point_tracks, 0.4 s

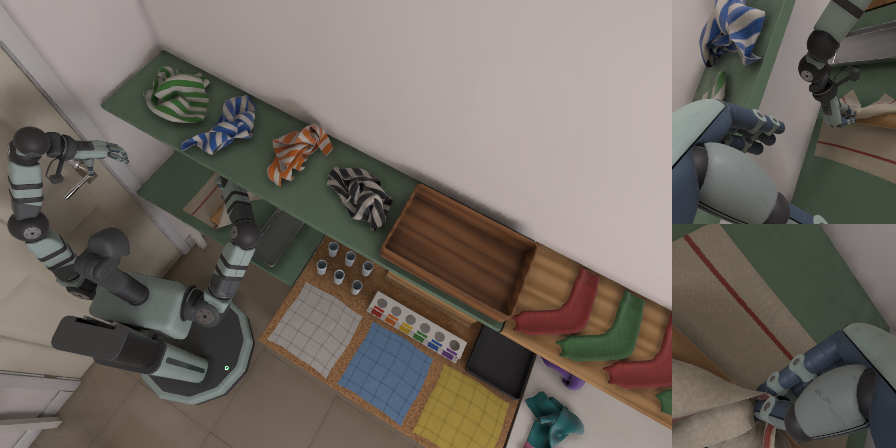R -436 -130 1546, 7 49 87, -85 -43 32, 0, tips 13 30 105, 18 41 105, 3 39 105, -11 38 103. L -655 -166 1105, -9 36 93, -86 43 -25, 81, tips 13 10 103, 18 -89 104, 3 -90 105, -11 -90 102. Base. Camera 1431, 6 -42 -91
0: (216.7, 172.6, 1.442)
1: (228.7, 191.7, 1.543)
2: (224.9, 189.7, 1.549)
3: (0.013, 0.030, 0.105)
4: (0.018, 0.041, 0.105)
5: (0.003, 0.039, 0.105)
6: (-0.011, 0.038, 0.103)
10: (86.2, 142.2, 0.993)
11: (89.4, 172.2, 1.092)
12: (124.9, 158.4, 1.118)
13: (0.013, 0.010, 0.103)
14: (0.018, -0.089, 0.104)
15: (0.003, -0.090, 0.105)
16: (-0.011, -0.090, 0.102)
base: (0.000, 0.000, 0.000)

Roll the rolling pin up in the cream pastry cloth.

0: (213.5, 171.3, 1.451)
1: (226.0, 190.5, 1.551)
2: (222.3, 188.5, 1.558)
3: (0.017, 0.062, 0.089)
4: (0.015, 0.022, 0.095)
5: (0.004, 0.029, 0.100)
6: (-0.011, 0.039, 0.102)
10: (86.0, 142.2, 0.993)
11: (89.3, 172.2, 1.092)
12: (124.8, 158.4, 1.118)
